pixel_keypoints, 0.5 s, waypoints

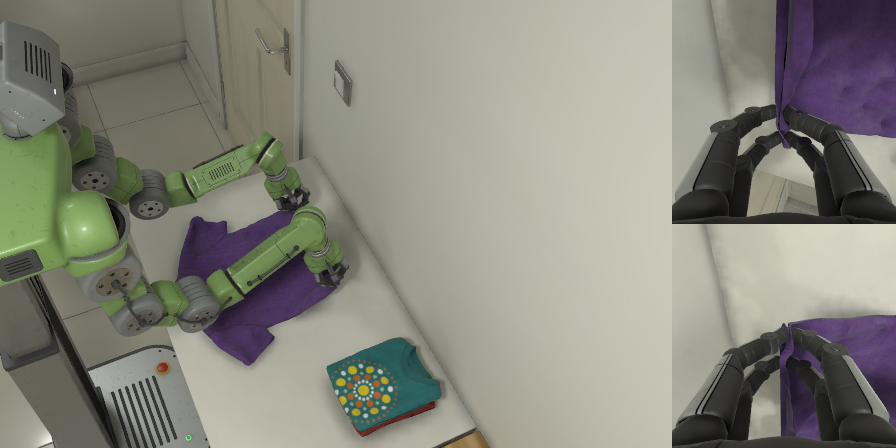R -7 128 1875, 22 49 84, -87 48 -5, 0, tips 21 -1 145, 18 11 150, -18 6 148, -18 -9 148. L -116 -57 2010, 22 48 85, -87 48 -5, 0, tips 18 2 147, 18 -14 146, -18 -8 148, -18 7 148. Base. Camera 1658, 5 -61 -79

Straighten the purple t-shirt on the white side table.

R500549526508582524501586523t498526483i500452464m500456465r500542469 L459441524462481522468477523t501471479i500542473m500545466r500455465 B500500500
